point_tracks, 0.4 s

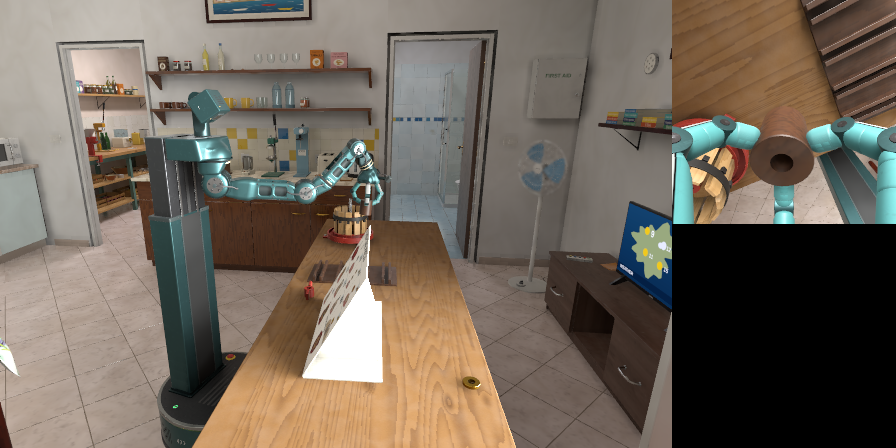R 124 -79 1727, -8 97 22, -89 4 -46, 43, tips 0 -31 138, 26 15 135, -25 15 135. Base. Camera 635, 0 -96 -28
0: (367.6, 175.2, 1.700)
1: (371.3, 203.9, 1.741)
2: (358.3, 204.1, 1.712)
3: (0.000, -0.031, 0.138)
4: (0.026, 0.015, 0.135)
5: (-0.025, 0.015, 0.135)
base: (0.000, 0.000, 0.000)

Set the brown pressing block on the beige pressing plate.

0: (361.6, 167.4, 1.817)
1: (363.3, 194.0, 1.863)
2: (355.9, 194.9, 1.830)
3: (0.000, -0.016, 0.131)
4: (0.007, 0.005, 0.124)
5: (-0.006, 0.003, 0.123)
base: (0.000, 0.000, 0.001)
